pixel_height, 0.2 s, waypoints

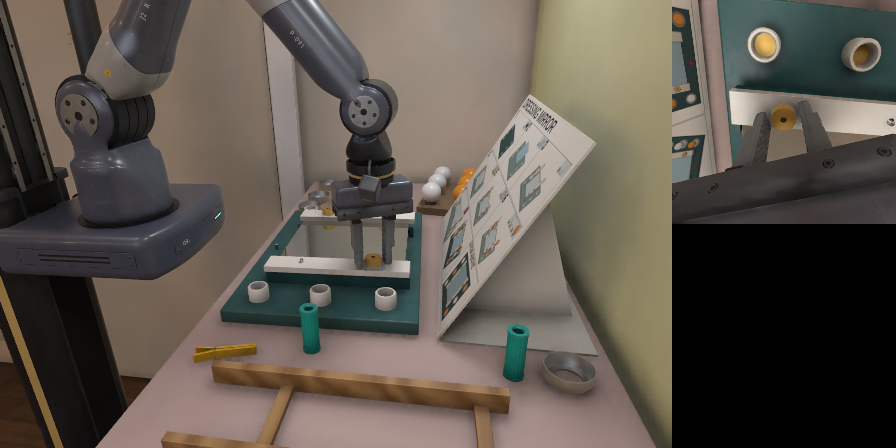R 42 309 626, 0 100 0, -98 0 -20, 33. Base. Camera 375, -2 37 93, 100 5 0

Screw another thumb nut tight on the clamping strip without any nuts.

R372256066500501500467 B500500499
